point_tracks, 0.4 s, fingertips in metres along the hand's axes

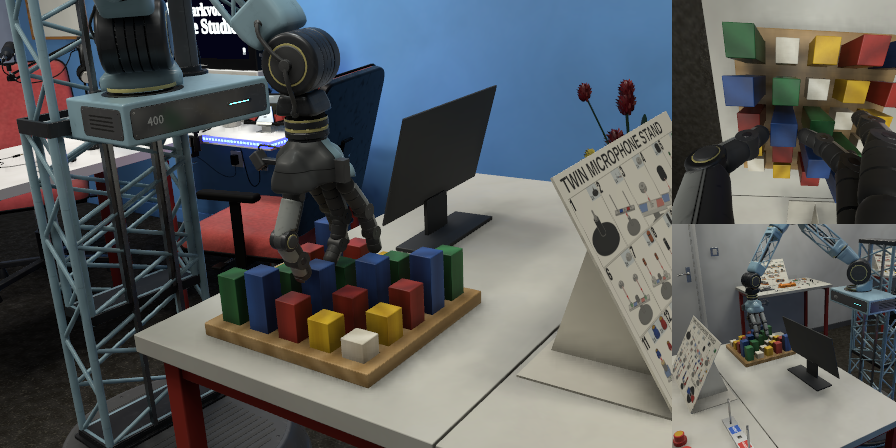R -27 50 1092, 7 95 32, 62 -29 73, 38, tips 0 -32 175, 30 96 176, 0 29 178, -30 96 175. Camera 1302, -7 -95 -31
0: (309.6, 176.2, 1.054)
1: (302.8, 264.5, 1.071)
2: (328.8, 251.5, 1.113)
3 thumb: (0.000, -0.032, 0.175)
4 index: (0.030, 0.096, 0.176)
5 middle: (0.000, 0.029, 0.178)
6 ring: (-0.030, 0.096, 0.175)

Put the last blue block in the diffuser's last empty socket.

0: (295.3, 136.1, 1.062)
1: (286.8, 225.2, 1.076)
2: (316.8, 212.2, 1.124)
3 thumb: (0.000, -0.037, 0.175)
4 index: (0.030, 0.120, 0.160)
5 middle: (0.000, 0.034, 0.178)
6 ring: (-0.030, 0.122, 0.159)
